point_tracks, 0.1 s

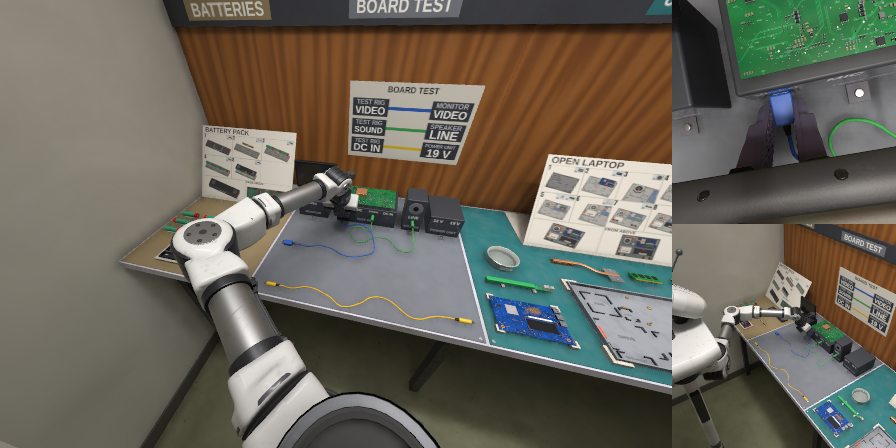R 27 -38 825, 11 35 93, 97 15 -17, 19. Base. Camera 557, 0 -76 -65
0: (339.4, 197.7, 0.713)
1: (337.3, 211.9, 0.828)
2: (347.6, 213.4, 0.821)
base: (0.000, 0.000, 0.000)

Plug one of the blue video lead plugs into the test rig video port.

0: (339.7, 197.7, 0.714)
1: (335.8, 211.5, 0.830)
2: (349.6, 213.5, 0.821)
